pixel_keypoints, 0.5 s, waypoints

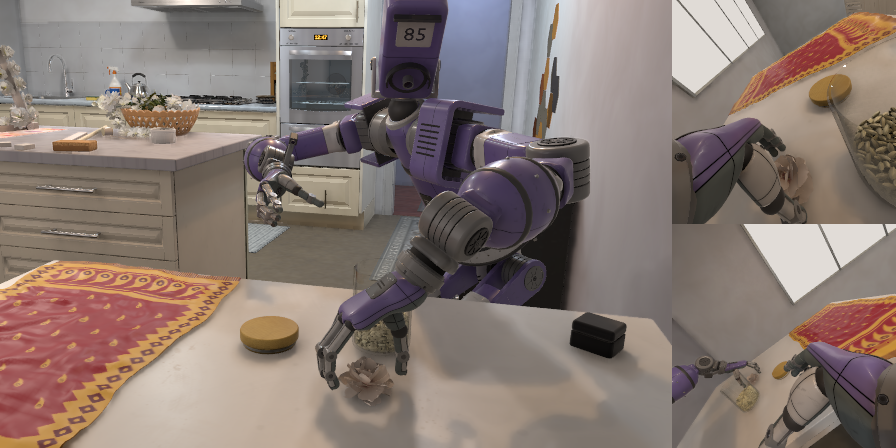R -76 -35 1162, 67 52 -53, -69 17 -71, 96, tips 15 -10 124, 21 103 125, 4 104 125, -13 104 121. L 40 191 766, -2 97 25, 98 -3 18, 80, tips 15 1 124, 21 -95 126, 4 -94 125, -13 -95 121. Camera 405, 2 -97 -25

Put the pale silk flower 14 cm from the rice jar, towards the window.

R425430500t500500500i500500500m500500500r500500500 L534498473568628474493636474t499500500i500500500m500500500r500500500
